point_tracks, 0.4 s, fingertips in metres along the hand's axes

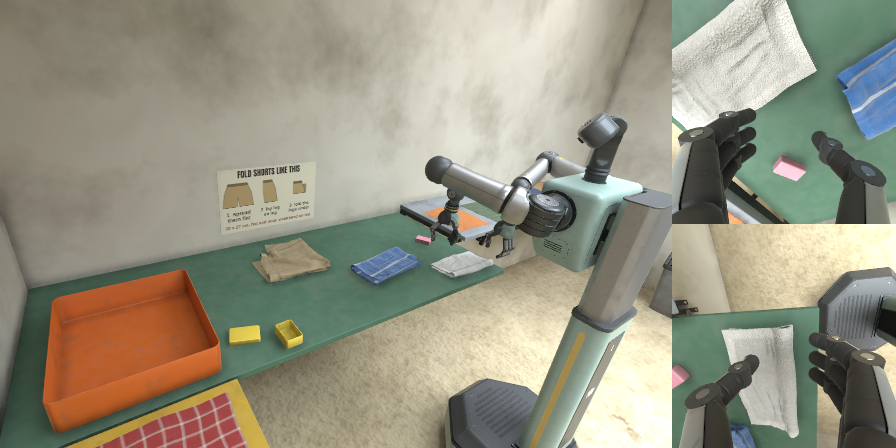R 722 116 1640, -16 82 54, 51 54 -67, 57, tips 0 -38 145, 23 37 147, 0 37 147, -23 36 147. L 489 68 1658, -11 87 48, -99 -10 -5, 64, tips 0 42 145, 23 -40 147, 0 -40 147, -23 -40 147. Base. Camera 830, 7 -91 -42
0: (504.9, 226.8, 1.574)
1: (487.3, 243.5, 1.665)
2: (500.9, 253.5, 1.614)
3 thumb: (0.000, -0.038, 0.145)
4 index: (0.023, 0.037, 0.147)
5 middle: (0.000, 0.037, 0.147)
6 ring: (-0.023, 0.036, 0.147)
10: (448.2, 214.8, 1.600)
11: (432.4, 236.9, 1.656)
12: (450.3, 238.7, 1.661)
13 thumb: (0.000, 0.042, 0.145)
14 index: (0.023, -0.040, 0.147)
15 middle: (0.000, -0.040, 0.147)
16 ring: (-0.023, -0.040, 0.147)
base: (0.000, 0.000, 0.000)

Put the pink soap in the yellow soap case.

0: (504.8, 226.8, 1.574)
1: (487.2, 243.5, 1.666)
2: (500.9, 253.6, 1.613)
4 index: (0.023, 0.036, 0.147)
6 ring: (-0.023, 0.037, 0.147)
10: (445.8, 212.8, 1.625)
11: (430.5, 235.3, 1.675)
12: (447.2, 235.4, 1.693)
14 index: (0.023, -0.041, 0.147)
